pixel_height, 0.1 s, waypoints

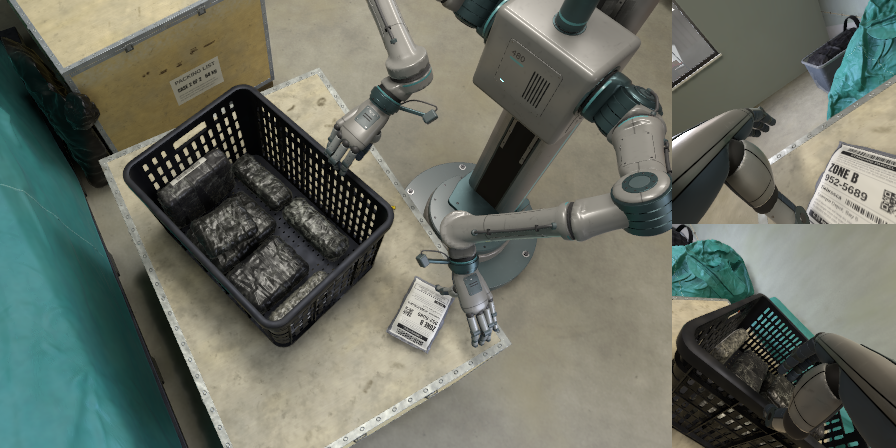R 48 944 587, -23 97 -10, -68 -23 -70, 42, tips 15 19 122, 21 76 123, 4 76 123, -12 77 119, -28 78 107. L 293 1167 322, -7 98 -17, -46 12 88, 93, tips 15 28 112, 21 -121 107, 4 -123 111, -13 -123 108, -30 -117 85. Camera 1256, 2 90 43, 100 -2 0

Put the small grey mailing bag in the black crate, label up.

R350161312500500500501t500500500i500500500m500501500r500499500 L451316089498526495500t500501500i500500501m500500500r500499500l500500500
